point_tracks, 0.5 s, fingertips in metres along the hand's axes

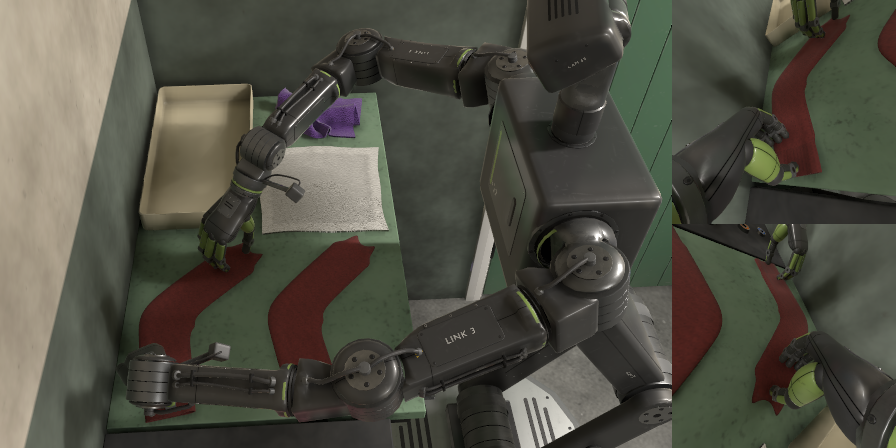R -192 61 1401, -1 67 74, -69 54 -49, 39, tips 15 20 124, 21 75 125, 4 74 126, -12 75 122, -28 77 109. L -281 274 1211, 1 69 73, 46 64 -61, 40, tips 15 -19 125, 21 -74 125, 4 -74 126, -12 -75 122, -28 -77 109. Base. Camera 1959, 0 -68 -74
0: (227.4, 212.1, 1.312)
1: (245.6, 246.5, 1.416)
2: (222.0, 264.0, 1.387)
3 thumb: (0.015, 0.020, 0.124)
4 index: (0.021, 0.075, 0.125)
5 middle: (0.004, 0.074, 0.126)
6 ring: (-0.012, 0.075, 0.122)
7 little: (-0.028, 0.077, 0.109)
10: (149.2, 349.0, 1.124)
11: (169.3, 404.5, 1.193)
12: (157.5, 376.0, 1.230)
13 thumb: (0.015, -0.019, 0.125)
14 index: (0.021, -0.074, 0.125)
15 middle: (0.004, -0.074, 0.126)
16 ring: (-0.012, -0.075, 0.122)
17 little: (-0.028, -0.077, 0.109)
base: (0.000, 0.000, 0.000)

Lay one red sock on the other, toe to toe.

0: (227.9, 214.2, 1.316)
1: (245.9, 248.3, 1.420)
2: (222.4, 265.8, 1.391)
4 index: (0.021, 0.074, 0.126)
5 middle: (0.004, 0.075, 0.126)
6 ring: (-0.012, 0.074, 0.122)
7 little: (-0.028, 0.077, 0.110)
10: (149.9, 350.8, 1.128)
11: (169.8, 406.2, 1.197)
12: (157.9, 377.6, 1.234)
14 index: (0.021, -0.074, 0.126)
17 little: (-0.028, -0.077, 0.110)
